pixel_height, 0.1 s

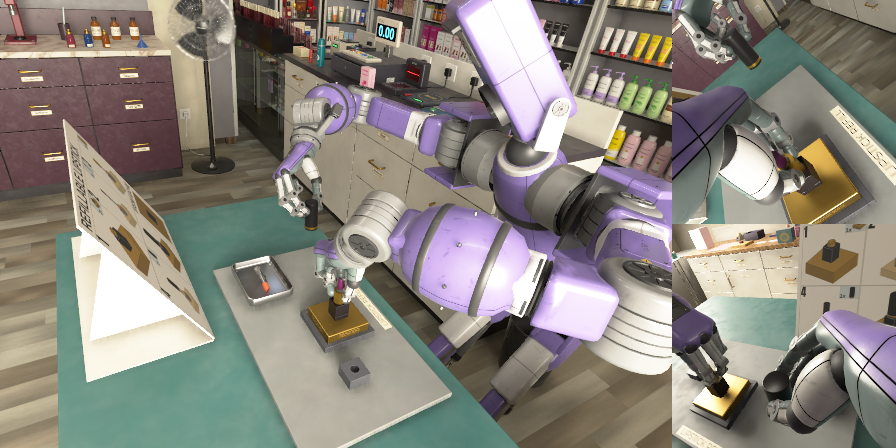R -18 412 731, 44 71 -55, -78 0 -62, 18, tips 14 30 123, 23 63 125, 5 63 125, -10 43 56. L 44 475 563, 0 100 0, 41 0 -91, 10, tips 20 -34 123, 25 -61 125, 4 -58 124, -10 -41 62. Base. Camera 566, 4 52 85, 100 -8 0

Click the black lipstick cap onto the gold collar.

R309207154500500500485t504526490i498484494m500490496r500499501 L339290090500553500490t497468485i496518492m501515492r500500497 B500500500
